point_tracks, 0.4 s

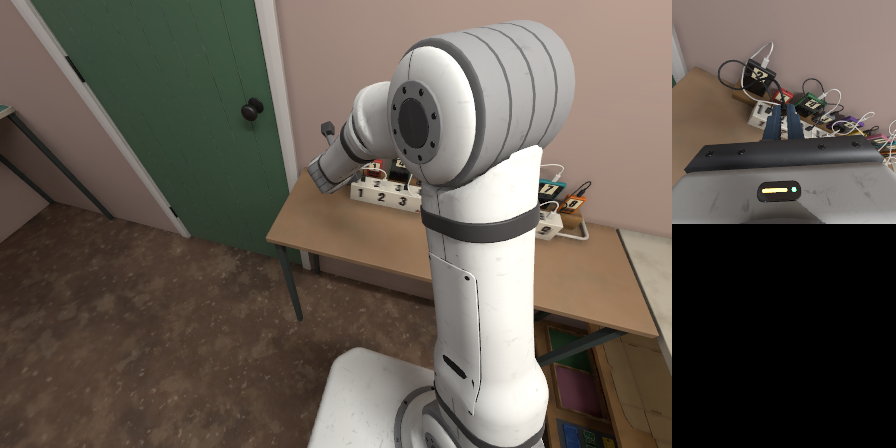R 58 -175 760, 32 -33 89, 85 -32 -42, 8. Base. Camera 705, 0 -62 -78
0: (343.4, 164.4, 0.653)
1: (351.9, 160.3, 0.766)
2: (361.0, 156.0, 0.754)
base: (0.000, 0.000, 0.000)

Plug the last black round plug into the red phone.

0: (356.9, 149.1, 0.723)
1: (362.6, 147.1, 0.836)
2: (369.3, 146.8, 0.830)
